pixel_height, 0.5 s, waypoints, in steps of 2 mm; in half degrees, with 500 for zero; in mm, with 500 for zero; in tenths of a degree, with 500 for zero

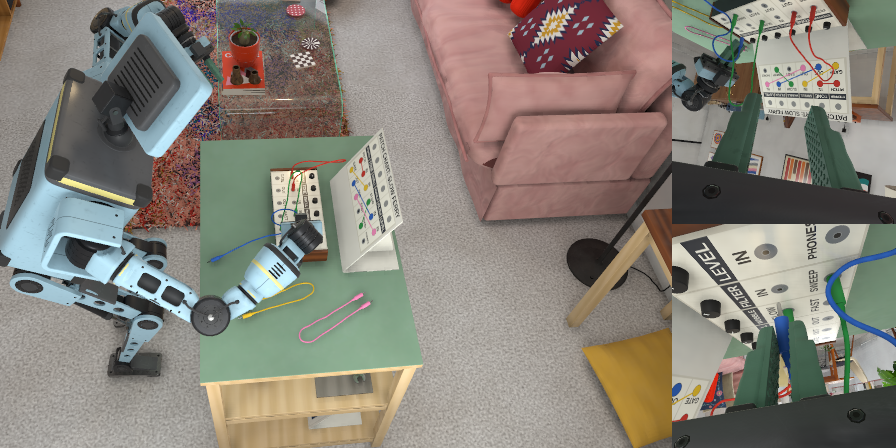R 17 1494 1082, -8 72 69, -99 1 -12, 10. L -251 1283 1434, 64 58 -50, 62 0 78, 34. Base. Camera 2350, 7 81 59, 100 -8 0

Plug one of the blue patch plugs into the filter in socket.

R297223427500500500490 L213081534
